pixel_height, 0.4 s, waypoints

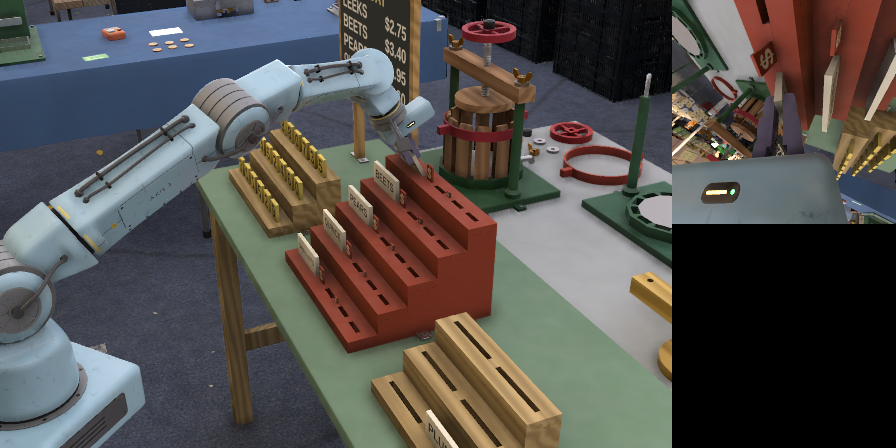R 123 655 1459, 43 89 16, -83 46 -33, 6. Base. Camera 893, -1 48 88, 100 3 0

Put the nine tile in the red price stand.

R409155237500500500515 B500500500
